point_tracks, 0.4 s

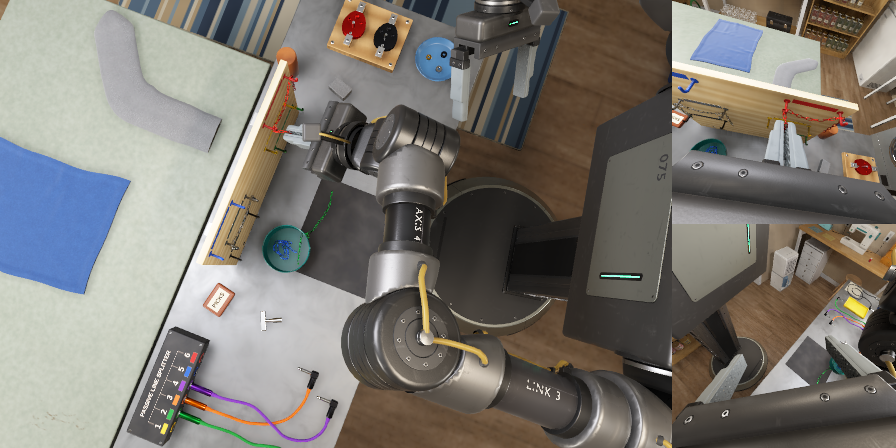R 220 -176 714, 9 82 57, -84 37 -40, 110. L -69 -146 828, -70 -23 68, 38 -92 7, 4. Base. Camera 1088, 0 -8 -100
0: (498.7, 8.0, 0.646)
1: (522.3, 86.0, 0.740)
2: (456.5, 111.1, 0.688)
10: (345.2, 143.0, 0.747)
11: (295.8, 127.4, 0.829)
12: (290.2, 140.6, 0.827)
base: (0.000, 0.000, 0.000)

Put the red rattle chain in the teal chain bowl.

0: (498.8, 7.5, 0.645)
1: (522.3, 85.6, 0.740)
2: (456.6, 110.5, 0.688)
10: (359.0, 97.5, 0.664)
11: (303.4, 86.8, 0.748)
12: (298.1, 99.0, 0.746)
